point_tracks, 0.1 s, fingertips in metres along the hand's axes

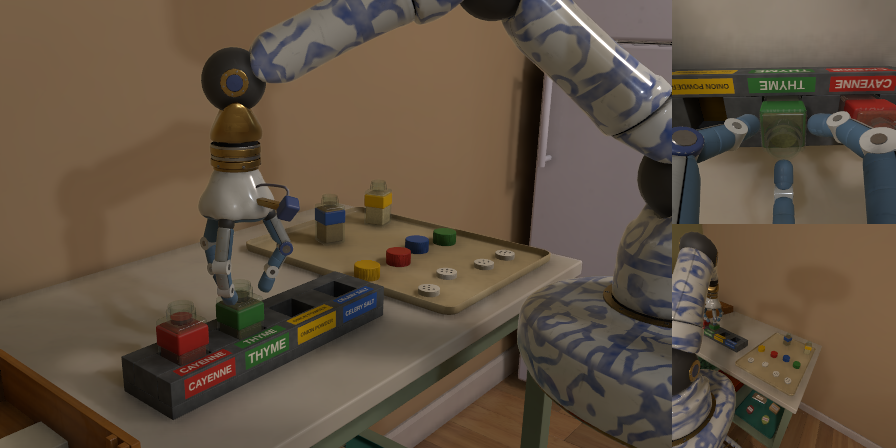R -121 75 905, -1 96 28, -95 7 -30, 46, tips 0 -32 146, 28 16 146, -26 15 146. Base. Camera 444, 0 -96 -29
0: (235.7, 189.8, 0.871)
1: (264.1, 280.6, 0.915)
2: (211.6, 285.8, 0.895)
3 thumb: (0.000, -0.032, 0.146)
4 index: (0.028, 0.016, 0.146)
5 middle: (-0.026, 0.015, 0.146)
base: (0.000, 0.000, 0.000)

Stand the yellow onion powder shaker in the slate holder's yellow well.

0: (239.8, 171.2, 0.874)
1: (266.4, 263.0, 0.916)
2: (216.4, 266.9, 0.899)
3 thumb: (0.000, -0.029, 0.147)
4 index: (0.026, 0.015, 0.146)
5 middle: (-0.025, 0.014, 0.146)
base: (0.000, 0.000, 0.001)
